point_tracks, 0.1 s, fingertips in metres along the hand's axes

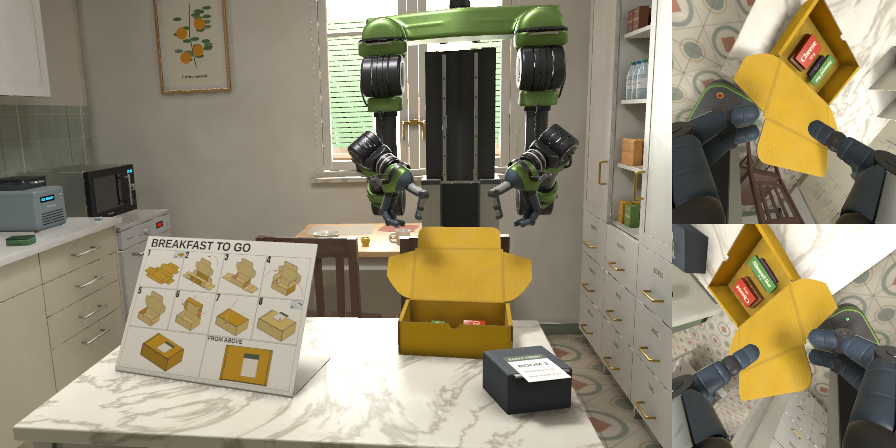R 182 -1 1476, 26 96 -13, -64 27 72, 48, tips 0 -33 130, 12 32 131, -12 32 131. L 415 -3 1425, -29 96 -1, -88 -28 -38, 48, tips 0 33 130, 12 -32 131, -12 -32 131. Base. Camera 1381, -4 -98 -18
0: (395.3, 176.7, 1.491)
1: (418.6, 218.8, 1.452)
2: (398.5, 226.2, 1.500)
3 thumb: (0.000, -0.033, 0.130)
4 index: (0.012, 0.032, 0.131)
5 middle: (-0.012, 0.032, 0.131)
10: (522.4, 174.2, 1.426)
11: (496.8, 218.0, 1.413)
12: (518.6, 225.8, 1.438)
13 thumb: (0.000, 0.033, 0.130)
14 index: (0.012, -0.032, 0.131)
15 middle: (-0.012, -0.032, 0.131)
base: (0.000, 0.000, 0.000)

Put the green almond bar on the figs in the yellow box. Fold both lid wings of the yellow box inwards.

0: (395.3, 187.3, 1.496)
1: (418.7, 229.4, 1.457)
2: (398.6, 236.5, 1.506)
4 index: (0.012, 0.031, 0.131)
10: (522.0, 185.4, 1.432)
11: (496.5, 229.2, 1.418)
12: (518.3, 236.8, 1.444)
